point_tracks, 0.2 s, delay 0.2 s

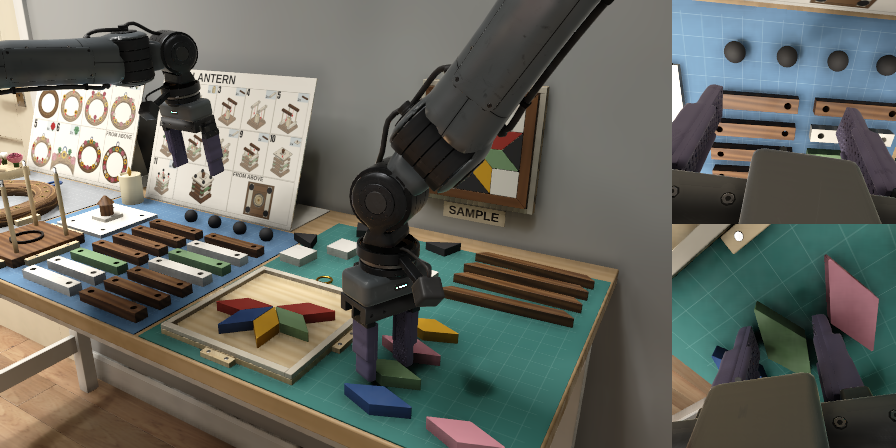R 58 162 696, 0 94 35, 84 -19 51, 45. L -263 -116 1107, 10 88 47, 79 22 -58, 94. Base. Camera 1219, -1 -94 -35
0: (386.5, 267.1, 0.654)
1: (361.6, 367.3, 0.679)
2: (404.8, 350.3, 0.712)
10: (182.6, 100.5, 1.051)
11: (216.9, 166.9, 1.074)
12: (177.8, 157.6, 1.139)
base: (0.000, 0.000, 0.000)

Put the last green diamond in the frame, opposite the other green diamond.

0: (385.7, 267.2, 0.653)
1: (369.5, 364.3, 0.685)
2: (397.4, 353.0, 0.706)
